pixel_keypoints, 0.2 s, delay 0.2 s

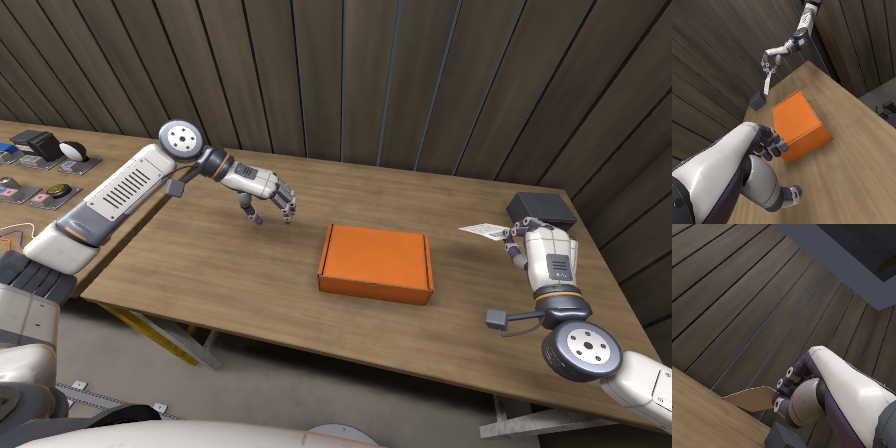R 344 17 517, 10 -30 95, 6 -95 -31, 0, tips 15 32 123, 20 44 123, 4 48 124, -13 47 122, -28 49 109. L -142 -13 588, 17 67 72, -98 7 17, 52, tips 15 -14 124, 21 -81 125, 4 -80 125, -13 -81 122, -28 -83 110. Base. Camera 591, 0 -67 -74

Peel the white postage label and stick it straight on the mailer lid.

R700548504663517503666503503t501507498i500497499m501496499l500500500 L414426500420492501452488499t500500500i500500500m500499500r500500500 B500500500
